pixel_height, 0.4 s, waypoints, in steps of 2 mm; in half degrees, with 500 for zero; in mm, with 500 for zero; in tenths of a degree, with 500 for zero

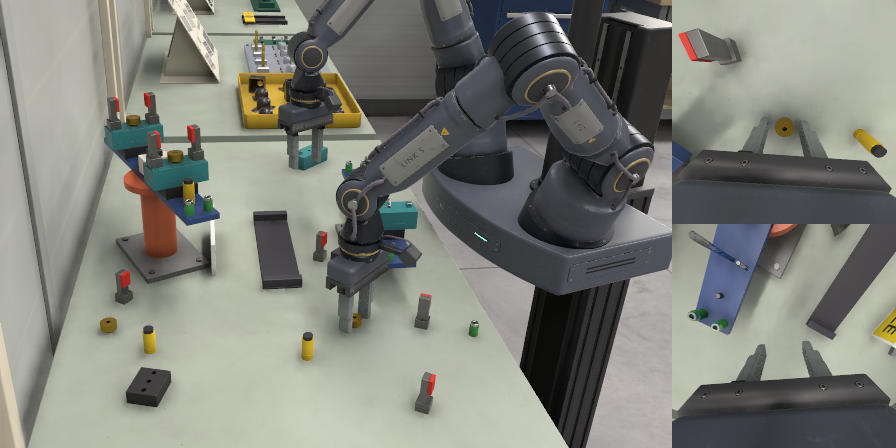R -39 565 1405, 0 100 0, -72 0 -69, 52. L 61 670 988, 0 100 0, -59 0 -81, 43. Base. Camera 1536, 2 45 89, 100 -4 0

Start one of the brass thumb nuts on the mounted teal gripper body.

R304158486 L354317432500500500460 B500500500
